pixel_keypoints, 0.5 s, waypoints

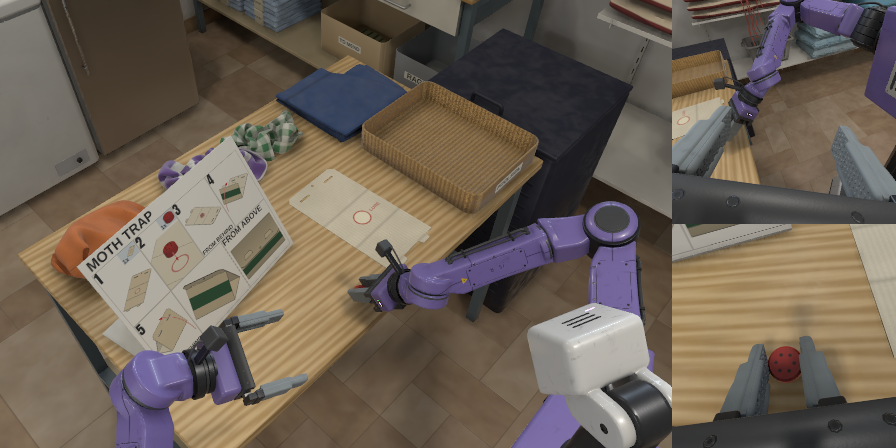R 53 139 1306, -58 11 80, 61 -59 53, 30. L -76 188 921, 84 -14 52, 37 85 -37, 94. Base. Camera 1921, 1 -66 -75

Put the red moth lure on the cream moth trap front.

R565485601530494604543482597 L374713501462737500436633501
